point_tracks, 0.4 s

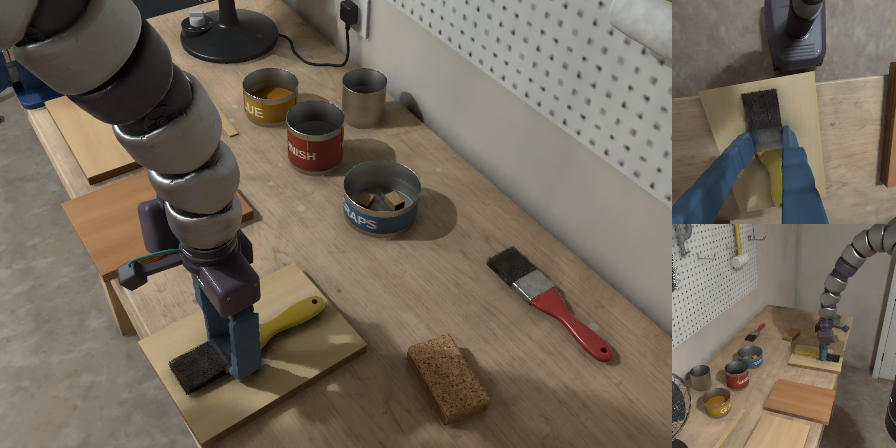R -151 146 940, -4 67 75, -58 -62 53, 50. Camera 806, 2 -70 -71
0: (213.5, 277.7, 0.850)
1: (234.7, 351.6, 0.922)
2: (208.7, 314.6, 0.958)

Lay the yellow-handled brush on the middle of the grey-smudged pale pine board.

0: (213.3, 278.2, 0.851)
1: (237.6, 356.3, 0.918)
2: (205.9, 311.1, 0.962)
